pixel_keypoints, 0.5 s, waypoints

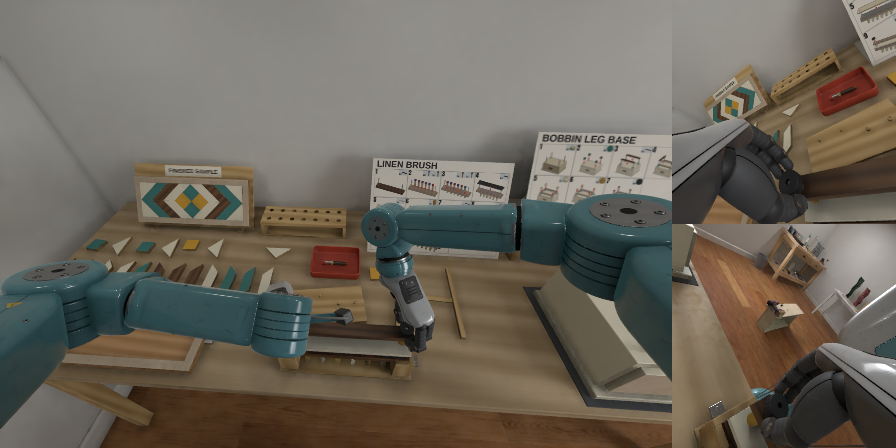R 140 205 522, 0 74 67, 38 62 -69, 30, tips 15 24 124, 21 69 125, 4 69 125. L -95 194 533, 0 73 68, 42 62 -66, 31, tips 15 -24 124, 21 -70 125, 4 -69 125. Base. Camera 1425, 0 -74 -67

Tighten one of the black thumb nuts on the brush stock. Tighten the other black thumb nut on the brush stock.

R582604499568645486571664514t501514497i500490498m500494499 L443591501451656505453628497t500495500i500507500m500507500 B500500500
